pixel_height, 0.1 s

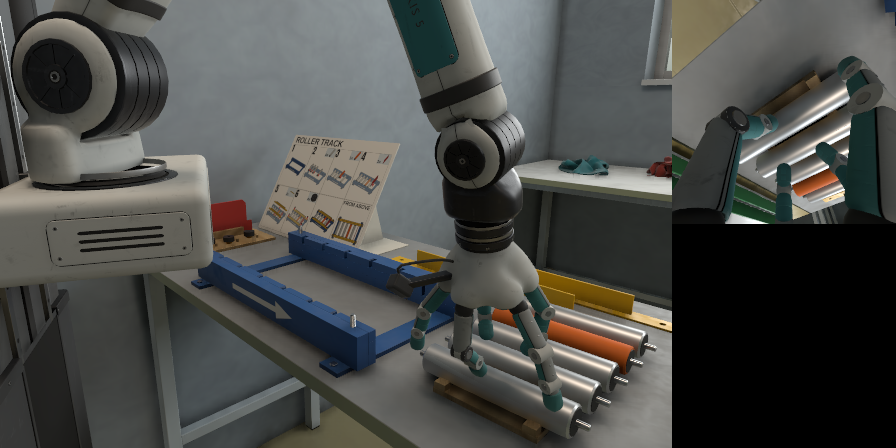R 178 299 519, 15 98 14, 71 -20 67, 61, tips 0 -24 146, 86 -28 146, 27 37 147, -27 37 147, -86 -28 146. Base. Camera 378, 0 26 97, 100 2 0

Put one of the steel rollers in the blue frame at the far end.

R489354077500500500501t500500500i500500500m500500500r500500500l500500500
